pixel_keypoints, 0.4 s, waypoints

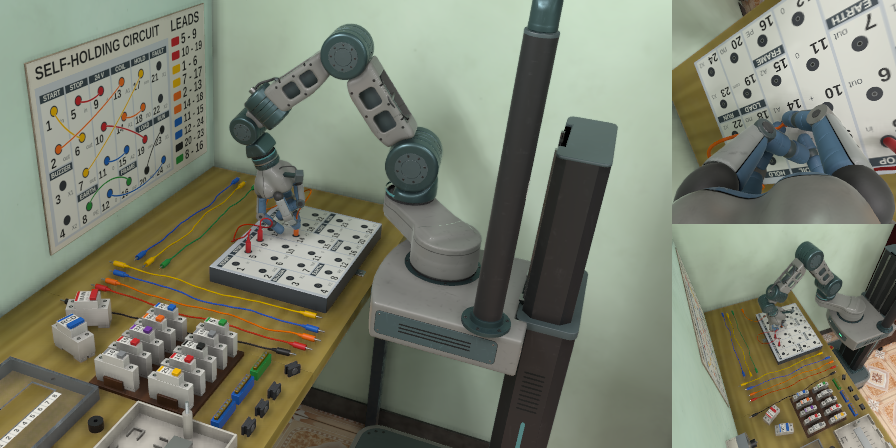R -96 -7 1766, 36 81 45, -93 33 16, 0, tips 0 28 121, 10 0 156, 0 42 158, -10 0 155. Base. Camera 870, 6 -88 -47

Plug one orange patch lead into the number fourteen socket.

R439436502463496502455500502t500500500i485500492m500500500r513500493 B500500500
